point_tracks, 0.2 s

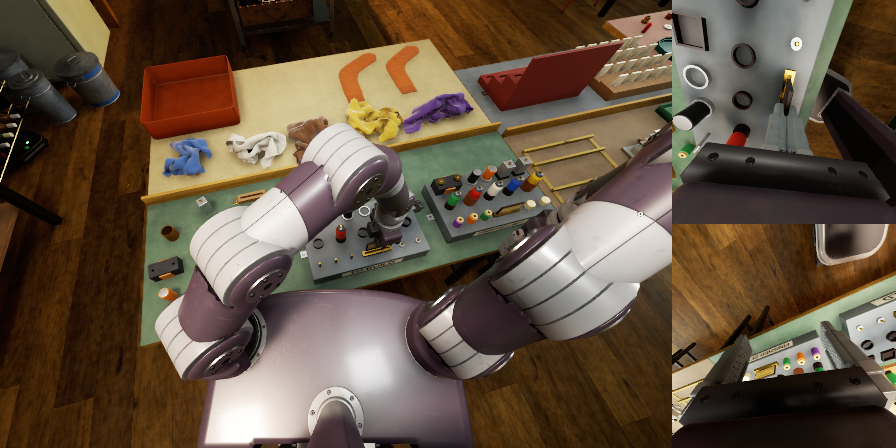R 453 62 668, 1 46 89, -100 0 1, 94. L 126 50 799, -1 47 88, 28 85 -45, 4. Base. Head 0 62. Camera 859, 0 -47 -88
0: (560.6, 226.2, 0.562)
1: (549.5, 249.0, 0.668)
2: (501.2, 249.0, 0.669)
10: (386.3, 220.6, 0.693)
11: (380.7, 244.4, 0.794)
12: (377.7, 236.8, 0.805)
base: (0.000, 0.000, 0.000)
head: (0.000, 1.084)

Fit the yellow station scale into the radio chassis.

0: (560.8, 226.3, 0.562)
1: (549.5, 249.0, 0.668)
2: (501.3, 249.0, 0.669)
10: (385.0, 223.0, 0.703)
11: (379.6, 245.5, 0.805)
12: (377.2, 239.4, 0.814)
head: (-0.002, 1.084)
